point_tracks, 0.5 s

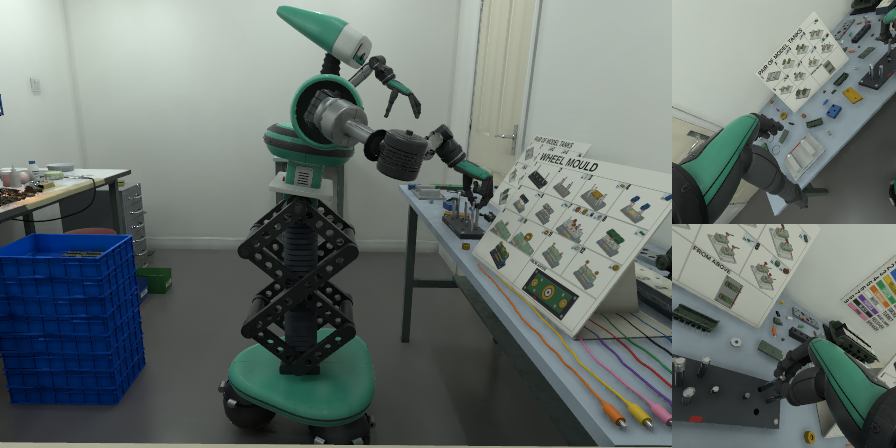R 408 -57 1280, 8 97 23, 97 -1 -26, 0, tips 15 38 124, 24 55 125, 6 51 125, -10 43 57, -22 41 52. L 254 -422 1720, -1 97 26, -97 -8 24, 96, tips 15 12 123, 21 -106 124, 4 -106 125, -13 -107 122, -28 -104 102. Base. Camera 1164, 2 -97 -26
0: (476.5, 161.3, 1.252)
1: (472.9, 203.1, 1.282)
2: (480.2, 203.0, 1.277)
3: (0.015, 0.038, 0.124)
4: (0.024, 0.055, 0.125)
5: (0.006, 0.051, 0.125)
6: (-0.010, 0.043, 0.057)
7: (-0.022, 0.041, 0.052)
10: (402.2, 81.6, 1.689)
11: (385.7, 113.8, 1.734)
12: (415.8, 114.3, 1.707)
13: (0.015, 0.012, 0.123)
14: (0.021, -0.106, 0.124)
15: (0.004, -0.106, 0.125)
16: (-0.013, -0.107, 0.122)
17: (-0.028, -0.104, 0.102)
base: (0.000, 0.000, 0.000)

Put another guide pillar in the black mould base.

0: (476.4, 162.4, 1.251)
1: (472.4, 204.0, 1.284)
2: (479.7, 203.9, 1.278)
3: (0.016, 0.044, 0.122)
4: (0.023, 0.050, 0.123)
5: (0.006, 0.051, 0.124)
6: (-0.010, 0.042, 0.059)
7: (-0.021, 0.041, 0.052)
10: (402.1, 81.5, 1.689)
11: (385.7, 113.8, 1.734)
12: (415.7, 114.3, 1.707)
